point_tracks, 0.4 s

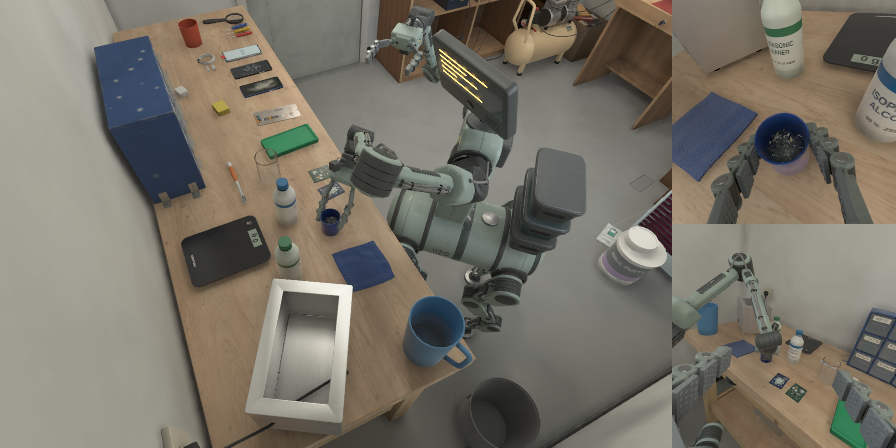R 145 -455 1129, -50 79 -35, -86 -39 34, 116. L -15 -15 1109, -34 93 13, -90 -36 26, 54. Camera 943, 0 -58 -82
0: (403.4, 40.0, 1.170)
1: (406.7, 72.3, 1.106)
2: (364.5, 60.2, 1.152)
10: (344.2, 177.9, 1.094)
11: (318.4, 213.3, 1.118)
12: (341.5, 222.5, 1.099)

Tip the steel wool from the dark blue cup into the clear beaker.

10: (344.9, 166.9, 1.068)
11: (319.1, 203.0, 1.096)
12: (339.6, 211.7, 1.082)
